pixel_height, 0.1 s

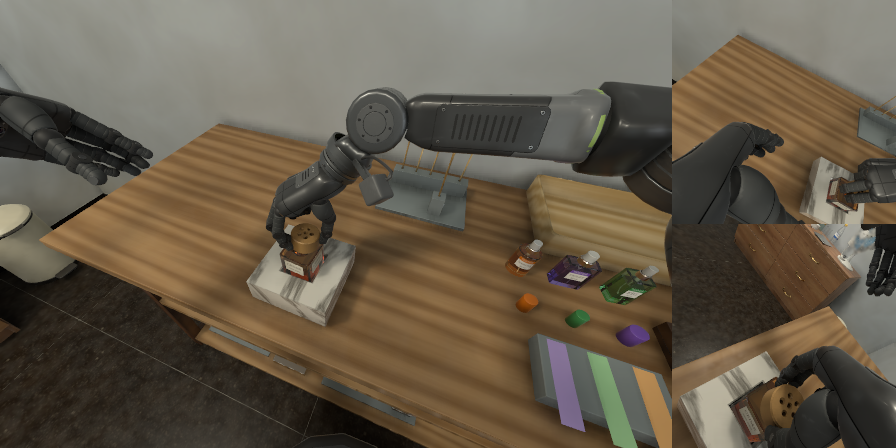R -48 335 285, 1 100 0, -100 1 -7, 40, tips 13 18 124, 24 72 125, 6 74 125, -10 43 56, -22 42 50. L -265 188 281, 76 64 -7, 22 -36 -91, 96, tips 15 12 123, 21 -106 124, 4 -106 125, -13 -107 122, -28 -104 102. Base. Head -4 36. Camera 457, 1 72 69, 100 -1 0

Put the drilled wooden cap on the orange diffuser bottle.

R303241118500544500485t505523495i499490498m500488497r500500500l501499501 L120163269 B500500500
